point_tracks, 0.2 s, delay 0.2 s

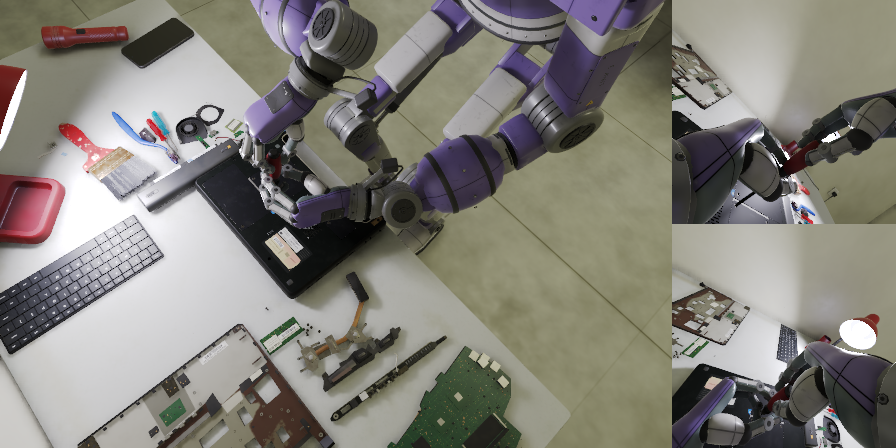R -95 -100 753, -9 50 86, -90 34 -29, 13, tips 15 33 123, 23 59 124, 6 63 125, -10 43 55. L -108 -79 799, -80 -56 24, 60 -67 45, 9, tips 16 -30 125, 21 -55 125, 4 -54 125, -10 -35 99. Base. Camera 788, 8 -45 -89
0: (272.9, 105.7, 0.650)
1: (284.5, 156.5, 0.758)
2: (265.0, 162.8, 0.749)
3: (0.015, 0.033, 0.123)
4: (0.023, 0.059, 0.124)
5: (0.006, 0.063, 0.125)
6: (-0.010, 0.043, 0.055)
10: (327.0, 215.1, 0.770)
11: (275.9, 170.0, 0.805)
12: (264.2, 181.0, 0.792)
13: (0.016, -0.030, 0.125)
14: (0.021, -0.055, 0.125)
15: (0.004, -0.054, 0.125)
16: (-0.010, -0.035, 0.099)
base: (0.000, 0.000, 0.000)

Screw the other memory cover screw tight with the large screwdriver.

0: (272.9, 106.1, 0.652)
1: (286.2, 155.3, 0.762)
2: (263.5, 163.7, 0.750)
3: (0.015, 0.030, 0.123)
4: (0.024, 0.063, 0.124)
5: (0.006, 0.067, 0.125)
6: (-0.010, 0.043, 0.056)
10: (327.0, 215.2, 0.771)
11: (275.7, 170.1, 0.805)
12: (264.2, 181.0, 0.792)
15: (0.004, -0.054, 0.124)
